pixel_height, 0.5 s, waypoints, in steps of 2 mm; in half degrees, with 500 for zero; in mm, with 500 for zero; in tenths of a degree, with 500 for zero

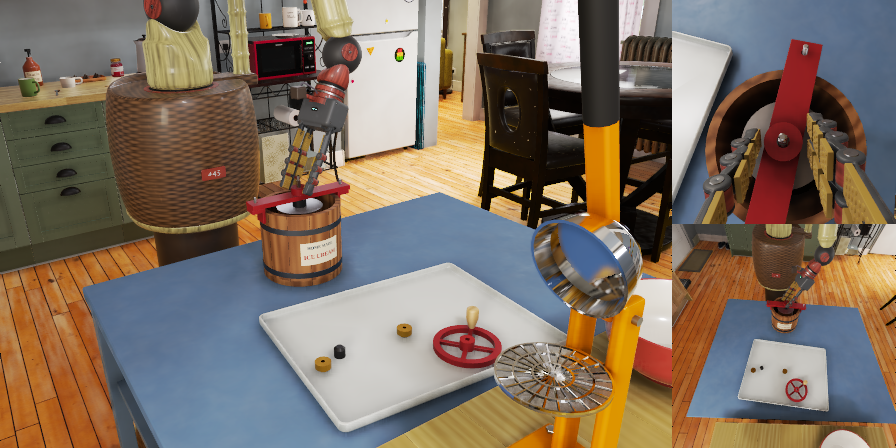R -85 389 1161, -34 87 -36, -72 1 69, 43. Base. Camera 1435, -1 38 92, 100 3 0

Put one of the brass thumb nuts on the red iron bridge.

R298157550500500500499
